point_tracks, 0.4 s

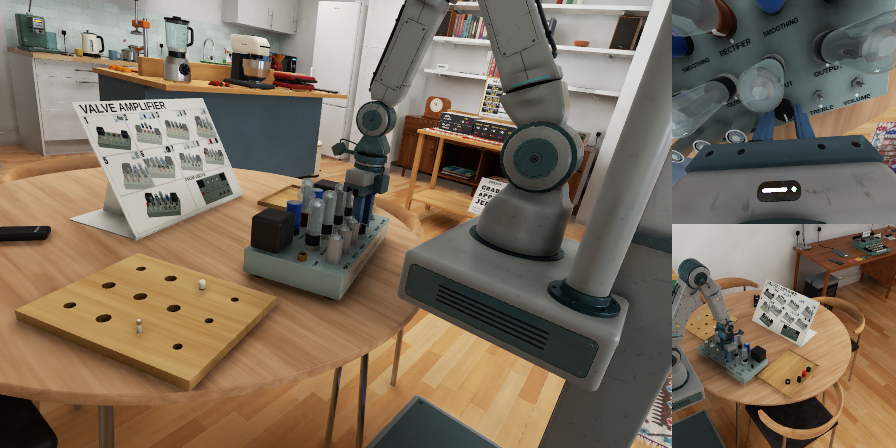R 55 -6 912, -12 93 35, 56 -23 80, 26. Base. Camera 1128, 13 -93 -35
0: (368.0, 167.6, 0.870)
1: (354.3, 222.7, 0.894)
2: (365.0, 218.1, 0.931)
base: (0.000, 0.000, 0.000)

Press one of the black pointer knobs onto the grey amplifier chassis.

0: (367.9, 167.7, 0.870)
1: (352.9, 223.4, 0.889)
2: (366.2, 217.6, 0.935)
